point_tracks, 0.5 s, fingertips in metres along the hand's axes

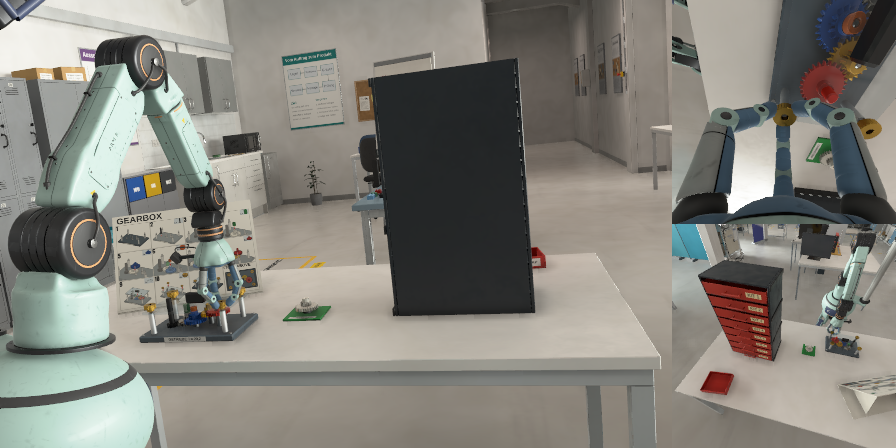R -271 182 1462, 12 98 15, 54 -19 82, 20, tips 0 -17 145, 16 9 145, -16 8 145. Base. Camera 472, -12 -98 -16
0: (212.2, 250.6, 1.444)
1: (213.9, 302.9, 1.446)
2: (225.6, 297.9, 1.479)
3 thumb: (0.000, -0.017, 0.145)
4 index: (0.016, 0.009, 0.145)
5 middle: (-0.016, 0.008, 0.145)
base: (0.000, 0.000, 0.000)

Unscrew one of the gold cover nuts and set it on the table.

0: (212.4, 250.0, 1.446)
1: (218.3, 301.0, 1.454)
2: (221.8, 298.5, 1.473)
3 thumb: (0.000, -0.013, 0.143)
4 index: (0.010, 0.004, 0.143)
5 middle: (-0.009, 0.005, 0.142)
